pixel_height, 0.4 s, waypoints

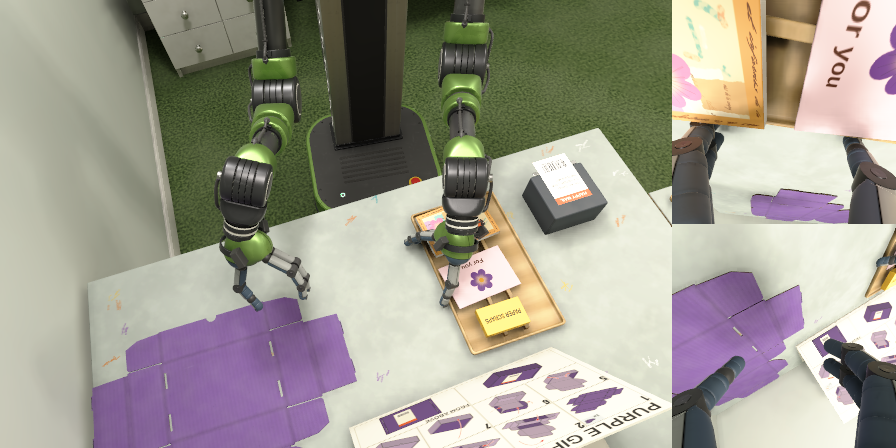R -171 844 303, 40 74 -54, 91 -41 12, 86, tips 0 -52 145, 12 51 146, -12 51 146. L 123 957 395, -36 93 -11, 36 3 -93, 126, tips 0 75 146, 12 -74 146, -12 -74 147. Base. Camera 974, -7 88 47, 100 8 0

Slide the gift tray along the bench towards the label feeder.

R278295130500500500501t500499500i500500500m500500500 L448262016500500500500t500500500i500500500 B500500500
